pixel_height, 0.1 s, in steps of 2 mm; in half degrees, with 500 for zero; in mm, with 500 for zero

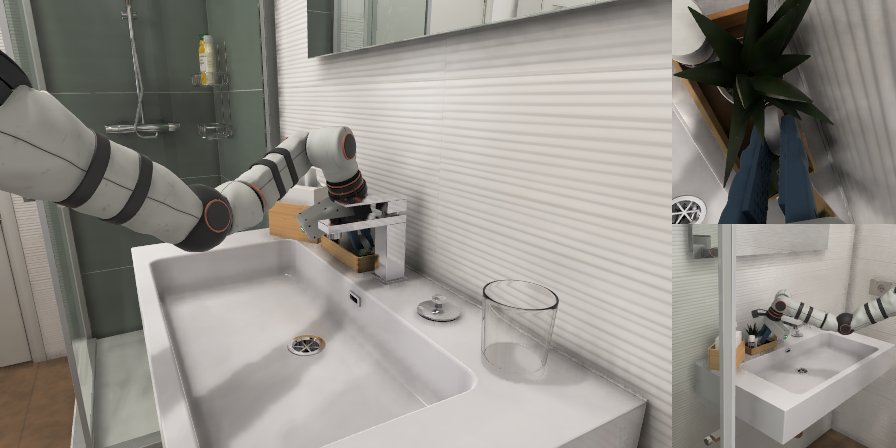R 53 269 817, 28 89 34, 85 -40 34, 12. Camera 1170, 0 28 96, 100 1 0

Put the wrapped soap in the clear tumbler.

R364234456500500500495
